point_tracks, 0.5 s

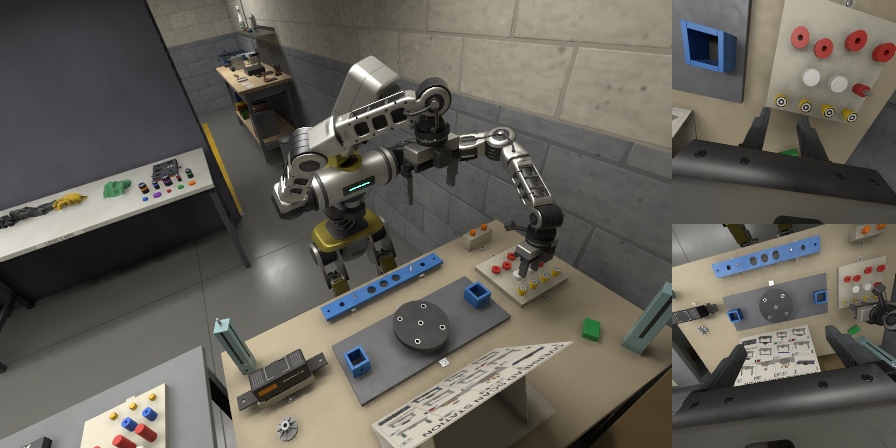R 218 -80 721, 16 77 61, 89 -38 26, 110. L 594 142 959, 16 77 62, 89 -38 25, 38. Base. Camera 1685, -16 -77 -61
0: (430.7, 140.0, 0.648)
1: (405.9, 198.7, 0.705)
2: (451.3, 178.8, 0.738)
10: (537.0, 240.5, 0.884)
11: (534.3, 265.1, 0.966)
12: (520.4, 273.0, 0.952)
base: (0.000, 0.000, 0.000)

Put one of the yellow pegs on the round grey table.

10: (532.8, 254.8, 0.913)
11: (530.6, 277.9, 0.994)
12: (517.0, 285.5, 0.980)
